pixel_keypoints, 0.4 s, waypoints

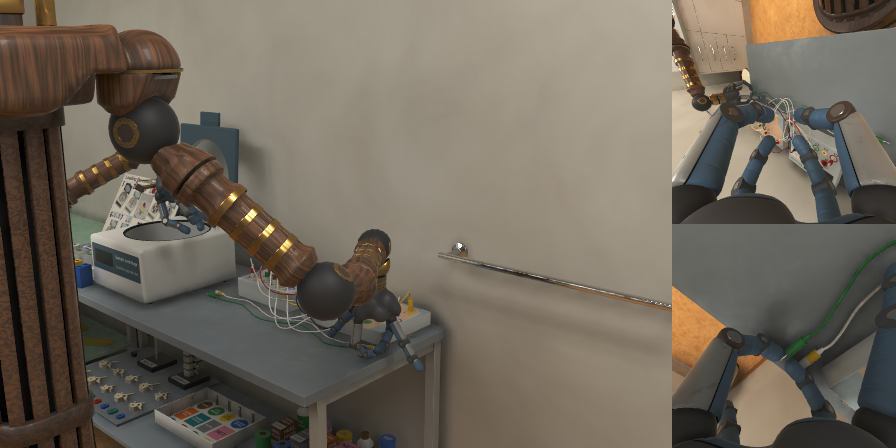R 94 326 1798, 1 97 24, 69 -18 70, 11, tips 0 -16 163, 146 0 157, 0 15 162, -140 0 163. L -394 -5 2033, 52 80 -30, -84 54 -4, 45, tips 0 32 179, 32 0 179, 0 -32 179, -32 0 179. Base. Camera 755, -1 -97 -24

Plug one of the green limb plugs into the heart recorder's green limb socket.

R537626500533695502539692499t500505500i500500500m500496500r494500494 L341446500351504500369488500t500500500i500500500m500500501r500500500 B500500500
